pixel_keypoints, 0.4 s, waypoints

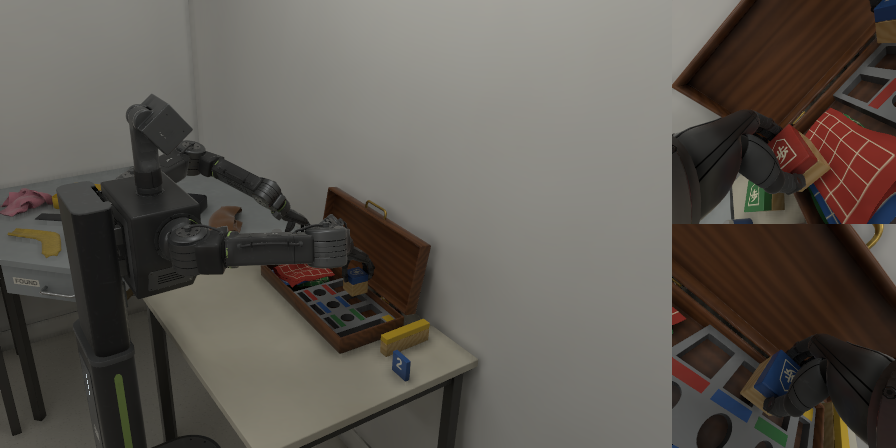R 56 154 1874, -2 91 41, 87 -19 46, 49, tips 12 10 105, 18 72 105, 3 72 105, -11 72 102, -23 69 92. L -122 53 2064, -1 90 43, -92 16 -37, 49, tips 13 -9 104, 17 -71 105, 3 -71 105, -11 -71 102, -24 -68 92. Base. Camera 1048, 2 -91 -42

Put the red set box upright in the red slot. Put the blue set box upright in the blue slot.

R518525514509581516525575512t500518497i500490499m500494499r500497500l500500500 L464475496457527497472522495t500481497i500511499m500506499r500503500l500500500 B500500500
